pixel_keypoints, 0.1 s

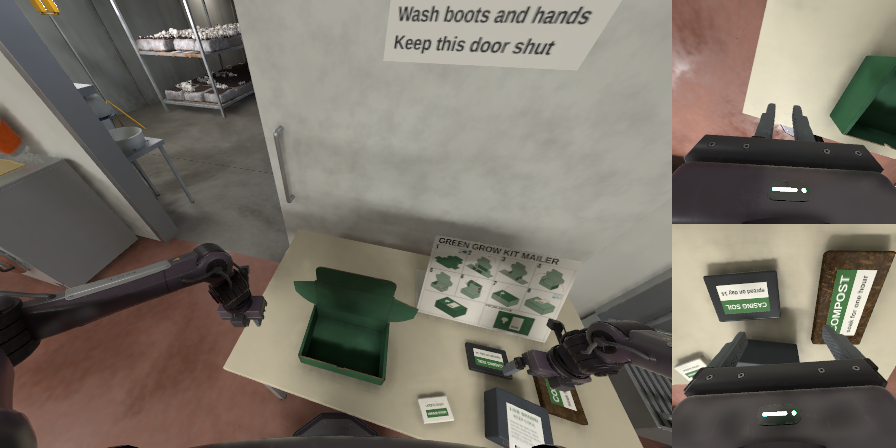R 536 419 618, 0 71 71, 98 15 -14, 110. L -248 291 667, 1 71 71, 100 0 0, 24. Base. Head 0 45. Camera 819, 0 -71 -71

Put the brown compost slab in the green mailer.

R744713512685718513737739507 L405617501424644500409644500 B500500500 E500500
